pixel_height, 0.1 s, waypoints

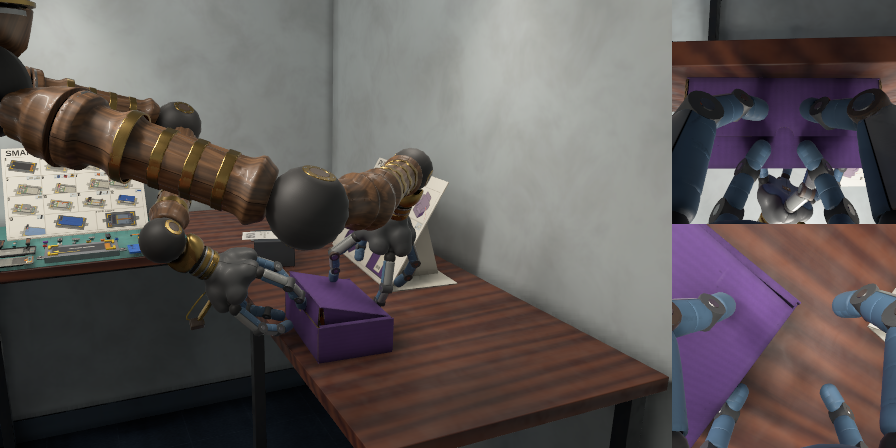R 72 446 1249, -26 90 35, 95 16 27, 129, tips 0 -74 178, 74 0 179, 0 75 179, -74 0 179. L -91 469 1131, 77 57 29, -63 58 52, 49, tips 0 35 179, 35 0 179, 0 -34 179, -34 0 179. Base. Camera 538, 0 25 97, 100 -1 0

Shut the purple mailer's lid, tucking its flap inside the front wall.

R363279086495499488501t500500500i500500500m500500500r497494500 L282306074500500499505t500499500i499500500m500497502r499500501 B500500500
